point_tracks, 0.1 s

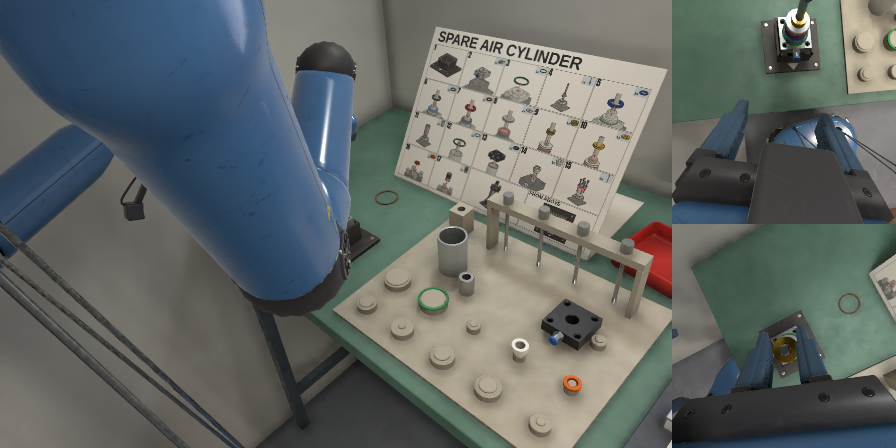R -28 -100 876, -7 41 91, 90 -37 23, 29. L -161 -26 847, 58 48 66, 44 50 -74, 80. Base. Camera 1431, -15 -77 -61
0: (321.1, 119.3, 0.767)
1: (304.3, 167.1, 0.870)
2: (331.3, 157.0, 0.882)
10: (175.7, 165.7, 0.768)
11: (244.1, 222.6, 0.810)
12: (225.2, 192.5, 0.884)
base: (0.000, 0.000, 0.000)

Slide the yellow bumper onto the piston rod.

0: (323.4, 131.3, 0.779)
1: (308.7, 176.3, 0.883)
2: (331.1, 167.8, 0.893)
10: (175.6, 165.7, 0.767)
11: (244.1, 222.6, 0.810)
12: (225.1, 192.6, 0.884)
